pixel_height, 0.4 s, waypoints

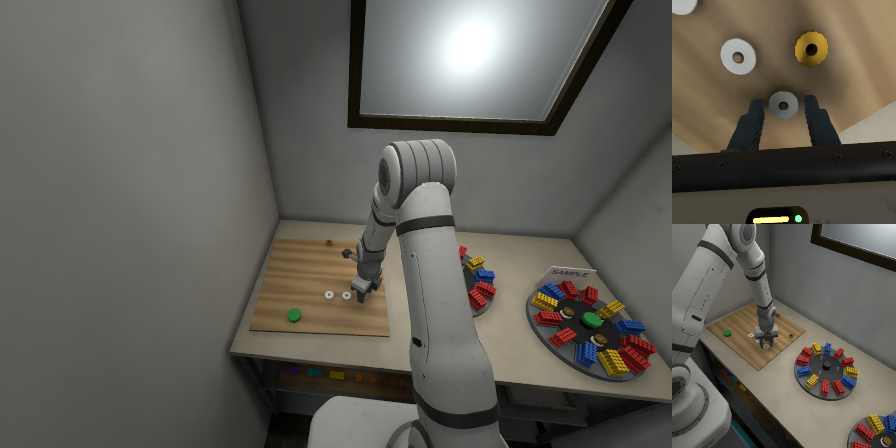R 98 776 495, 0 100 0, 61 0 80, 40. Base. Camera 807, 0 67 74, 100 0 0

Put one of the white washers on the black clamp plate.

R364294029500500500483
